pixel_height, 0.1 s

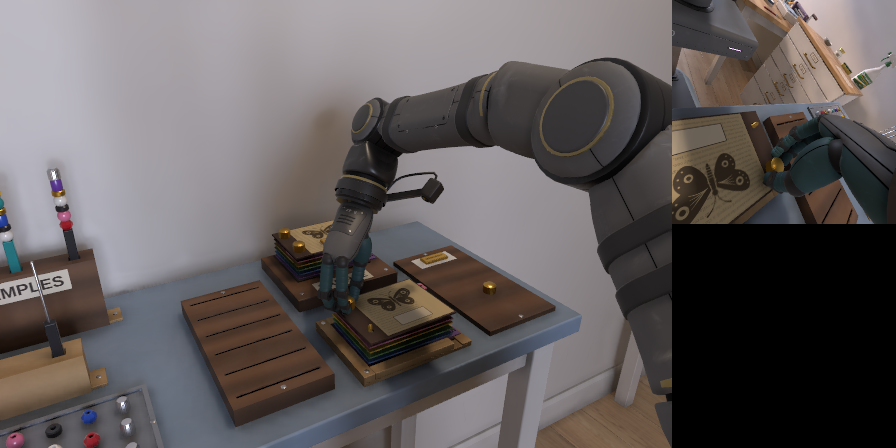R 8 340 542, 0 100 0, -55 0 -83, 16, tips 13 25 105, 20 53 106, 6 54 105. Base. Camera 399, -1 40 92, 100 2 0

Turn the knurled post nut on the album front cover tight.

R346298060500458500495t500500500i500494500m500495500
